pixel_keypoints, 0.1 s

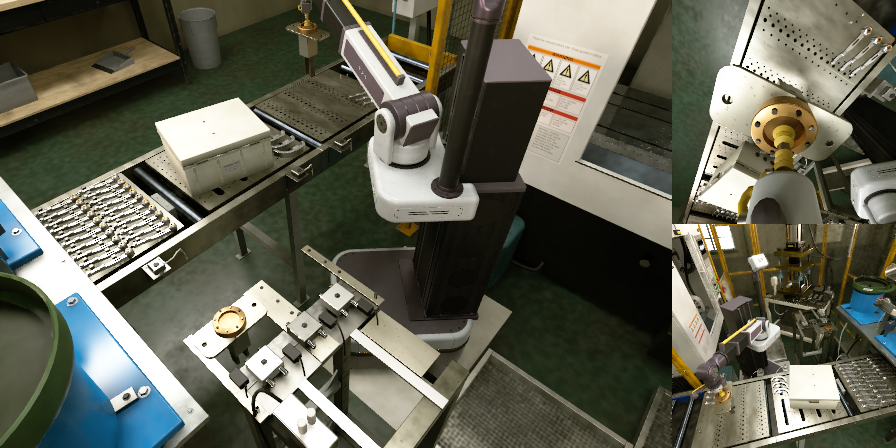R -108 -748 1642, 0 70 71, 100 0 0, 0. Camera 928, 0 -71 -71

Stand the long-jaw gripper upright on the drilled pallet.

R480167527478216525483216525
